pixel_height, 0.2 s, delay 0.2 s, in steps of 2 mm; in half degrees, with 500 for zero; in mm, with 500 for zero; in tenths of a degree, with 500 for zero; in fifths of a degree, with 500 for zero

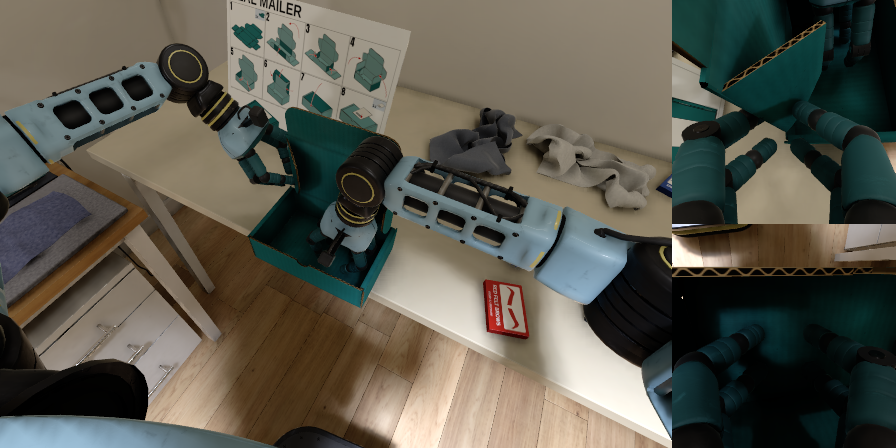R 4 501 324, -18 98 9, -87 -20 45, 30, tips 19 -23 131, 19 23 131, -19 23 131, -19 -23 131. L -85 414 438, 65 75 -15, -47 24 -85, 14, tips 18 14 131, 19 -16 131, -19 -14 130, -19 14 131. Base. Head 20 52. Camera 1303, 0 79 62, 100 0 0

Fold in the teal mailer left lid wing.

R337257395501501501510t501490503i500500500m500500500r500487503 L295174443500500500486t500484493i500523489m500523489r500477488 B500500500
